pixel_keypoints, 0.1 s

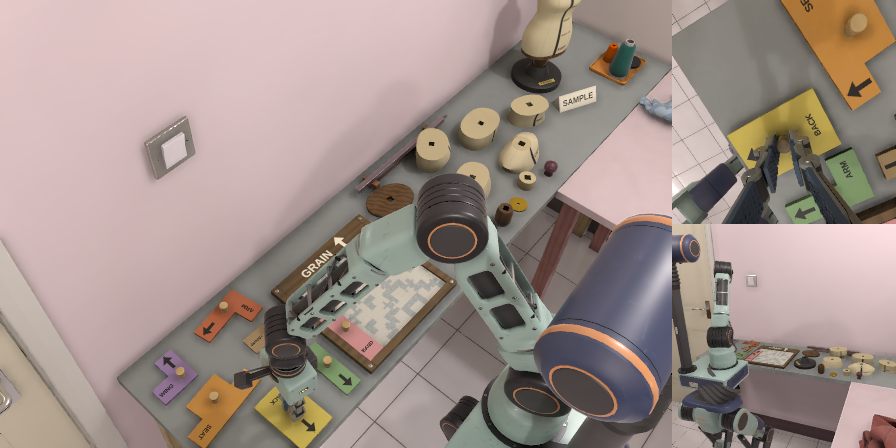R -83 348 1318, -1 63 78, -57 -64 51, 15. Base. Camera 1284, 0 -62 -78

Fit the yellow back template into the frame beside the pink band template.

R456711484461762488456749482 B500500500
